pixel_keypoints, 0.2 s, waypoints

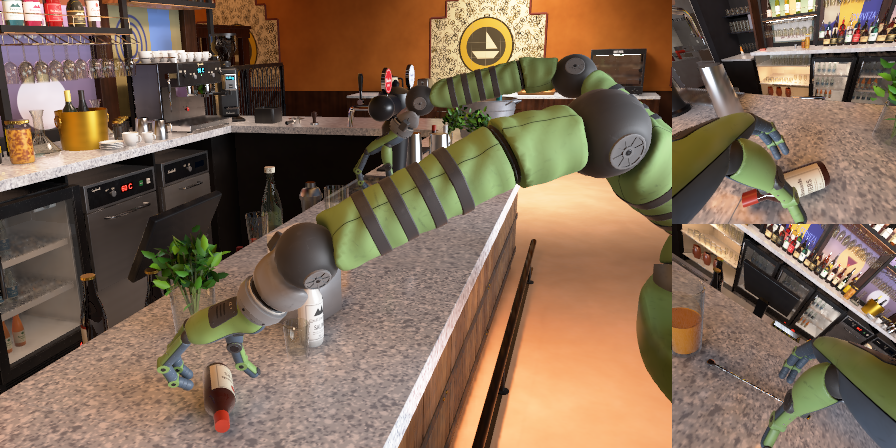R 124 -102 1712, 6 96 26, -93 -4 35, 74, tips 15 -4 144, 23 85 144, 6 85 144. L -159 205 873, -8 76 65, 98 -7 20, 74, tips 15 4 144, 23 -85 144, 6 -85 144. Camera 488, -3 -96 -27

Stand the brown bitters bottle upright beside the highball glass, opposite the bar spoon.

R546374498565440497529440499t500496499i500503500m500504500 L382669508420743509351758508t500499500i500500500m500500500
